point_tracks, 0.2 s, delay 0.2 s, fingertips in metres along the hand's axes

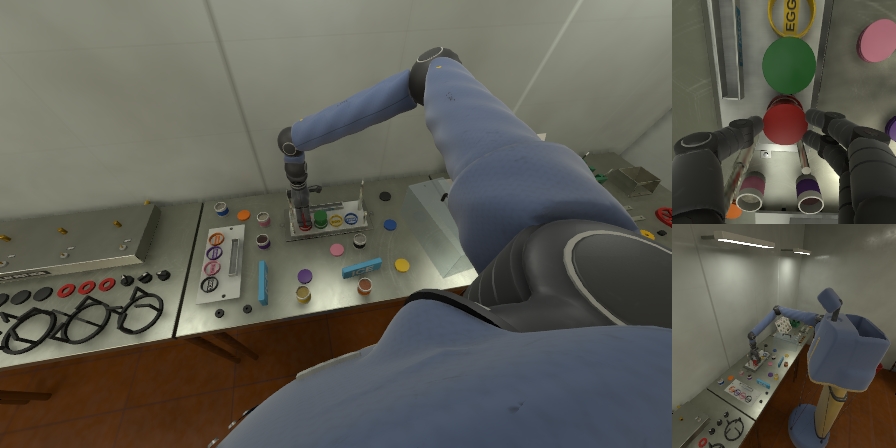R -138 -35 1036, 0 61 79, 17 78 -61, 50, tips 0 -37 176, 15 35 178, -15 35 178. Base. Head -30 52. Camera 890, 0 -61 -79
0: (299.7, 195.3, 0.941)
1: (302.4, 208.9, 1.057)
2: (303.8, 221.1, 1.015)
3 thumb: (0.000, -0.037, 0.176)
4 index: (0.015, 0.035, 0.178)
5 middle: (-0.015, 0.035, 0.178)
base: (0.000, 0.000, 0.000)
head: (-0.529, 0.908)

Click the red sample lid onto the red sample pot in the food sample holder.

0: (299.7, 195.4, 0.942)
1: (302.2, 208.2, 1.060)
2: (303.8, 222.2, 1.012)
3 thumb: (0.000, -0.042, 0.177)
4 index: (0.015, 0.041, 0.178)
5 middle: (-0.015, 0.041, 0.178)
base: (0.000, 0.000, -0.001)
head: (-0.527, 0.907)
